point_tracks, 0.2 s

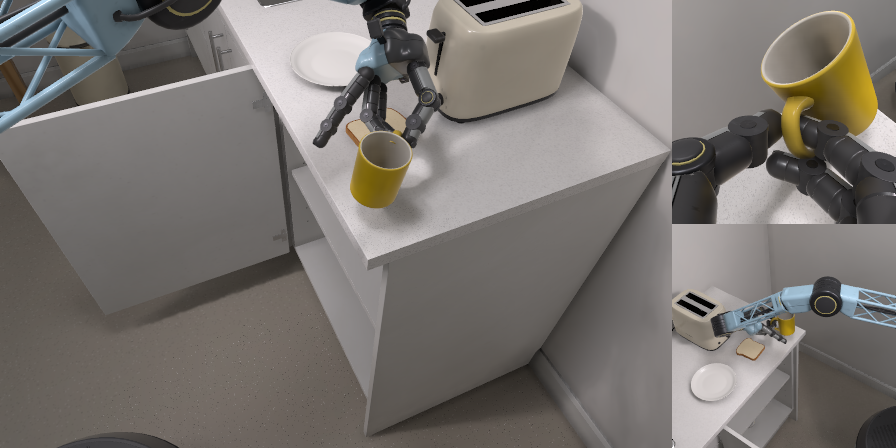R 103 -138 829, 9 97 -24, -90 18 39, 0, tips 0 -11 175, 30 126 155, 0 11 174, -30 -2 166. Camera 1583, 0 -63 -77
0: (392.4, 65.5, 0.857)
1: (407.2, 133.0, 0.825)
2: (395.0, 136.1, 0.833)
3: (0.000, -0.011, 0.175)
4: (0.030, 0.126, 0.155)
5: (0.000, 0.011, 0.174)
6: (-0.030, -0.002, 0.166)

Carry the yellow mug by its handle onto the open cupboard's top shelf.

0: (369.7, 67.5, 0.854)
1: (389.1, 133.9, 0.821)
2: (377.1, 137.8, 0.829)
5: (0.000, 0.002, 0.169)
6: (-0.030, 0.004, 0.170)
